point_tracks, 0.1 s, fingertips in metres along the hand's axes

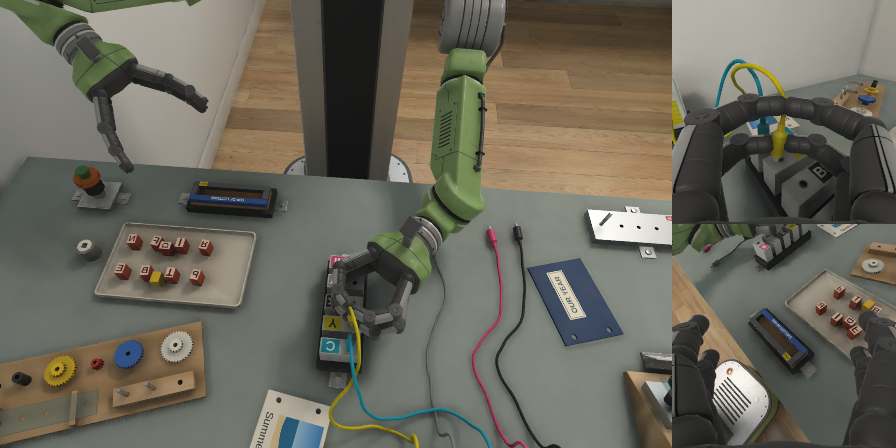R -266 -141 661, 66 73 20, -69 68 -23, 126, tips 18 -74 147, 18 74 147, -18 74 147, -18 -74 147. L 12 122 558, -67 62 -42, -75 -55 37, 0, tips 18 6 130, 18 -5 131, -18 -15 128, -18 7 129. Base. Camera 625, -1 -55 -84
0: (101.8, 68.2, 0.638)
1: (197.9, 101.3, 0.678)
2: (123.0, 161.8, 0.644)
3 thumb: (0.018, -0.074, 0.147)
4 index: (0.018, 0.074, 0.147)
5 middle: (-0.018, 0.074, 0.147)
6 ring: (-0.018, -0.074, 0.147)
10: (400.4, 257.0, 0.608)
11: (338.8, 312.6, 0.562)
12: (350.5, 322.4, 0.554)
13 thumb: (0.018, 0.006, 0.130)
14 index: (0.018, -0.005, 0.131)
15 middle: (-0.018, -0.015, 0.128)
16 ring: (-0.018, 0.007, 0.129)
base: (0.000, 0.000, 0.000)

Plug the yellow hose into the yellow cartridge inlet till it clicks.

0: (101.8, 68.2, 0.637)
1: (197.9, 101.3, 0.678)
2: (123.0, 161.9, 0.644)
10: (399.1, 261.4, 0.626)
11: (339.3, 316.0, 0.581)
12: (350.6, 325.5, 0.573)
13 thumb: (0.018, -0.015, 0.112)
14 index: (0.018, 0.027, 0.100)
15 middle: (-0.018, 0.015, 0.107)
16 ring: (-0.018, -0.023, 0.103)
